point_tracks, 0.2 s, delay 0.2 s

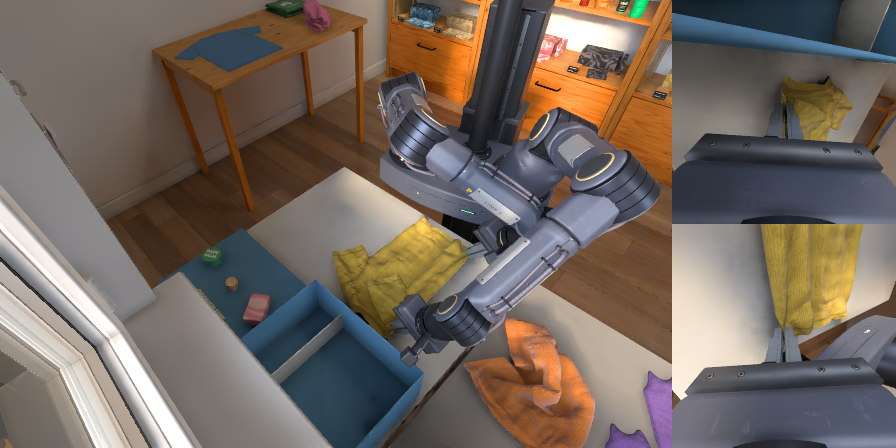R 340 71 1000, -35 28 89, -60 -80 1, 3. L 135 222 871, -35 28 90, -60 -80 1, 4. Base. Camera 814, -6 -69 -72
0: (506.2, 240.0, 0.893)
1: (473.7, 255.2, 1.000)
2: (468.1, 247.8, 1.000)
10: (427.7, 322.0, 0.764)
11: (393.8, 320.7, 0.871)
12: (400.4, 329.3, 0.871)
base: (0.000, 0.000, 0.000)

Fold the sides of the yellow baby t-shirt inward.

0: (505.7, 239.6, 0.893)
1: (473.0, 254.4, 1.000)
2: (467.9, 247.8, 1.000)
10: (427.0, 321.5, 0.764)
11: (393.4, 320.6, 0.872)
12: (399.4, 328.5, 0.872)
